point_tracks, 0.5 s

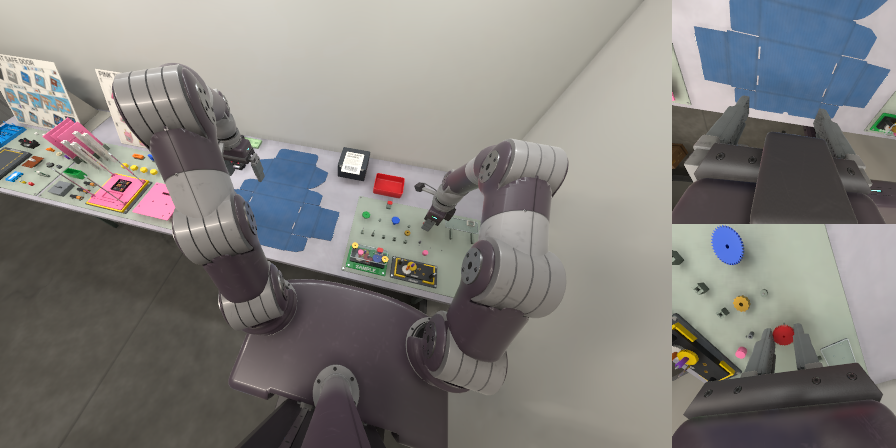R 333 -2 810, 0 50 87, 56 -72 41, 28. L -289 -162 714, 0 50 87, 97 21 -12, 94. Base. Camera 753, 0 -50 -87
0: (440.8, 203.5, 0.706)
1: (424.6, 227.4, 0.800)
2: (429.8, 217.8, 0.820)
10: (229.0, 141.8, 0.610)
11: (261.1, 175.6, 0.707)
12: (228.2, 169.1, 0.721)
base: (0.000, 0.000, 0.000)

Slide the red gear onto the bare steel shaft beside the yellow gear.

0: (444.4, 213.5, 0.627)
1: (426.5, 237.7, 0.723)
2: (431.1, 229.1, 0.739)
10: (228.9, 141.9, 0.610)
11: (261.0, 175.7, 0.707)
12: (228.1, 169.1, 0.721)
base: (0.000, 0.000, 0.001)
